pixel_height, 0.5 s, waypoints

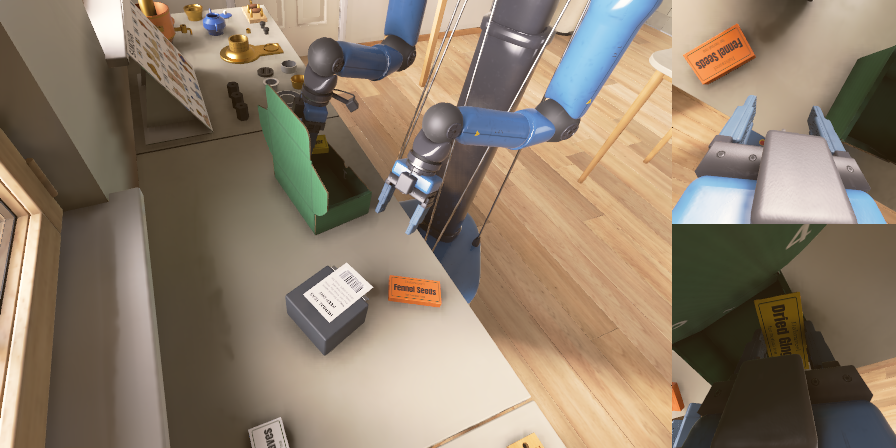R -50 594 768, -21 98 -3, -19 -1 98, 55. L 164 617 546, -26 93 -27, -71 0 70, 75. Base. Camera 710, 4 76 64, 100 -5 0

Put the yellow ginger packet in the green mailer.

R328172112499460499498 L395216093 B500500500
